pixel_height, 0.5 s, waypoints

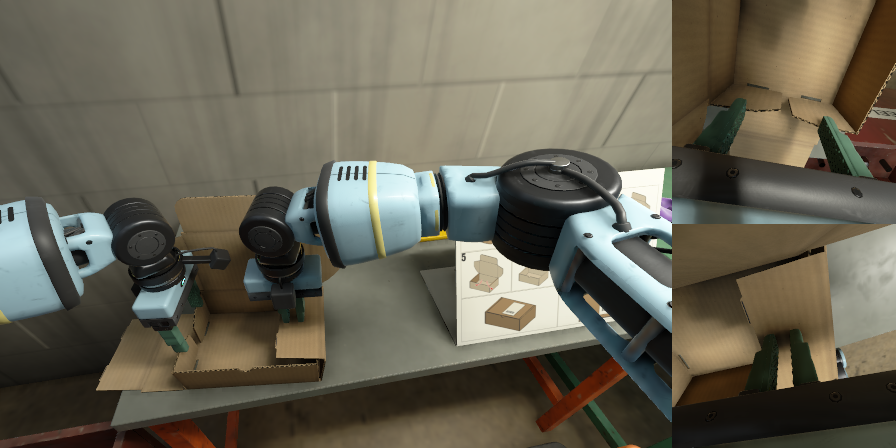R -75 460 306, 4 100 0, 100 -4 5, 14. L -256 470 296, 0 100 -1, 6 -1 -100, 77. Base. Head -10 40. Camera 553, 0 64 77, 100 0 0

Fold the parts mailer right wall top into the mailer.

R301314089501500479538 L189328070498500500501 B500500500 E501500
